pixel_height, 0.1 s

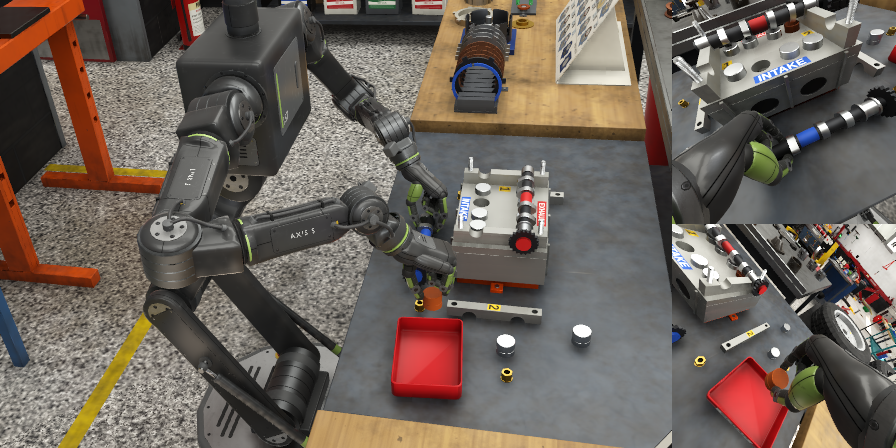R 99 872 1041, 3 100 0, 99 -3 12, 16, tips 15 25 124, 15 68 125, 7 45 63, -10 43 56, -22 42 51. L 117 1008 1427, -20 92 -33, -96 -12 25, 7, tips 15 -38 120, 14 -75 124, 6 -45 62, -10 -43 56, -22 -41 51. Base. Camera 1026, -4 57 82, 100 7 0

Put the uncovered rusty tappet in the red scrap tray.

R425325108500500500485t501510498i501491498m500500500r500500500l500500500 L422226016500500501501t500499500i500498501m500500500r500500500l501500500 B500500500
